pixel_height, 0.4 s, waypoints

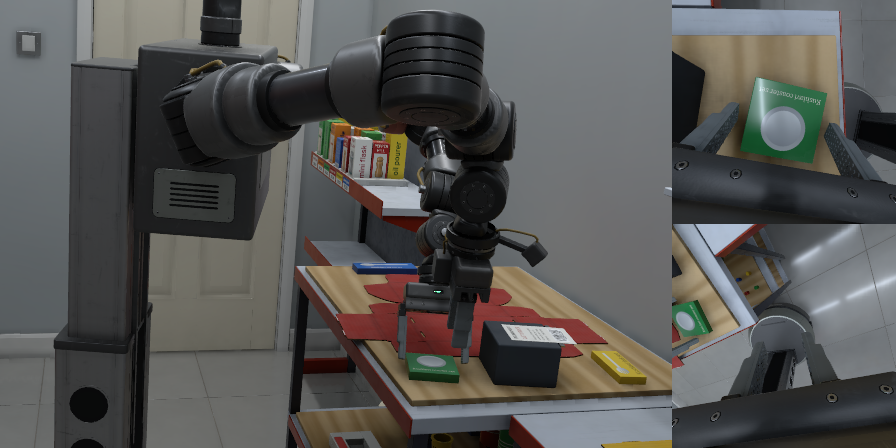R 202 406 1135, 0 99 17, 1 17 -99, 40. L 216 556 1419, 1 91 -42, -100 0 -1, 98. Base. Camera 599, 2 23 97, 100 -8 0

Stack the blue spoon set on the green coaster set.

R456328193 L419316064503454503500 B500500500
